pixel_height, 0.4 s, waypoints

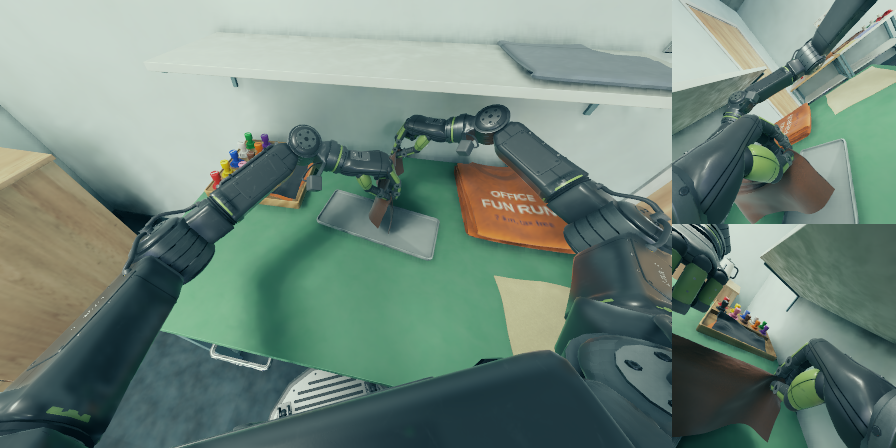R 173 356 569, -43 86 26, -74 -51 45, 0, tips 22 37 123, 24 51 126, 5 39 121, -10 43 56, -22 41 51. L 121 363 392, 50 87 -1, -87 50 2, 0, tips 21 -47 120, 23 -61 124, 6 -42 123, -10 -43 56, -22 -42 51. Base. Head -12 50. Camera 500, 0 77 64, 100 0 0

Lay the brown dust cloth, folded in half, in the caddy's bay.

R396150145500500499500t499532484i493479490m498492493r500500500l501499501 L387194137500500500500t499478488i499513496m498513490r500500500l501501500 B596563510
